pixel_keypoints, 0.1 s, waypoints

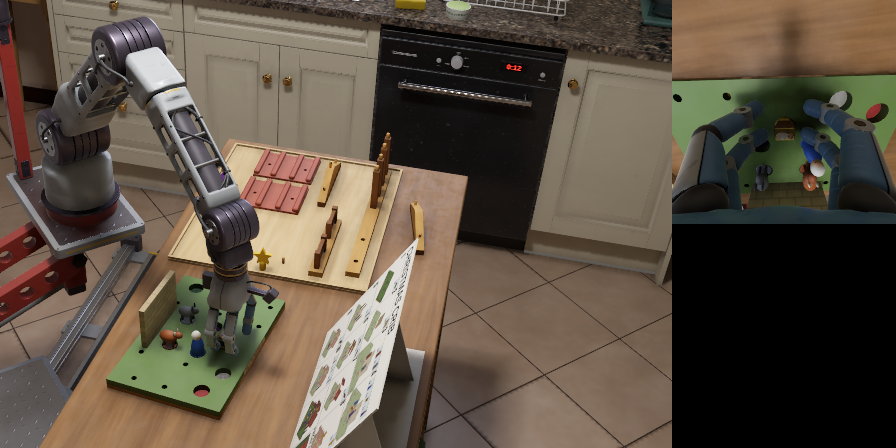R -195 209 1768, -6 82 56, -31 52 -79, 44, tips 18 -30 147, 18 30 147, -18 27 147, -18 -27 146. Base. Camera 1253, 5 -81 -58

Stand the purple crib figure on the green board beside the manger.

R395556490402620489389647491t500500500i500499500m500502500r500499500 B500500500
